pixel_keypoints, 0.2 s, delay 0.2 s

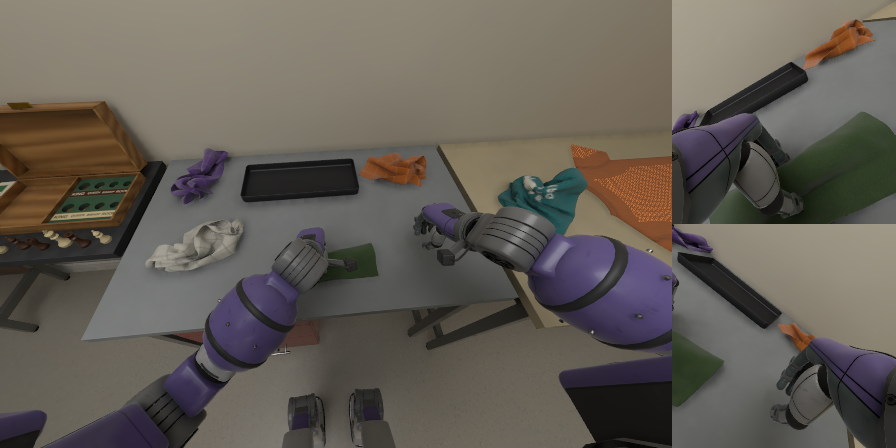R 205 32 526, -1 50 86, -19 -85 49, 20, tips 15 29 124, 21 65 125, 4 65 125, -13 65 122. L -37 85 582, 10 54 83, 13 82 -55, 28, tips 15 -11 125, 21 -53 126, 4 -54 127, -13 -52 122. Base. Head -5 55. Camera 1342, 0 -57 -82

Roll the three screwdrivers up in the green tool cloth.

R608476500590532497581506503t500500500i500500500m500501500r500500500 L476512500486556508484539493t500481498i499510496m501507497r500505500
